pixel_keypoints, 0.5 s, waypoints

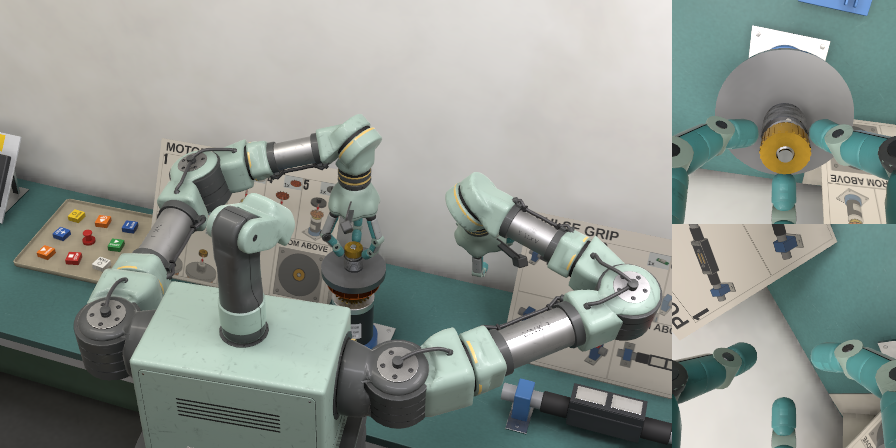R 274 48 1804, 22 35 91, -95 30 12, 43, tips 0 -29 147, 25 15 146, -25 14 147. L 34 41 1869, 1 78 62, -94 22 -27, 40, tips 0 28 147, 24 -14 146, -24 -14 147. Base. Camera 2258, -1 -78 -62

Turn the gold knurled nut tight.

R643503500666529500631546500t500501500i500500500m500500500 L516455500504536501529527499t500494500i495502500m504502500 B500500500
